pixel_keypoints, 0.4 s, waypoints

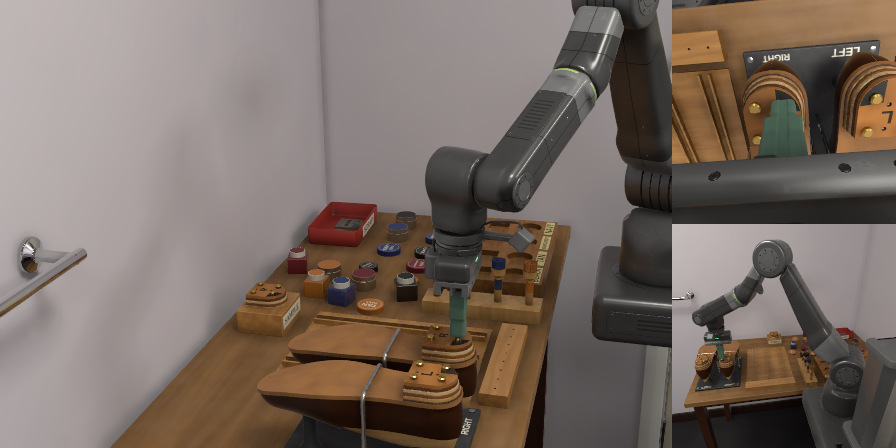R 173 146 1315, 4 93 35, -30 35 -89, 0. Base. Camera 783, -4 -94 -35

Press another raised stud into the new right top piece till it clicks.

R621547502622658503619670500 B500500500
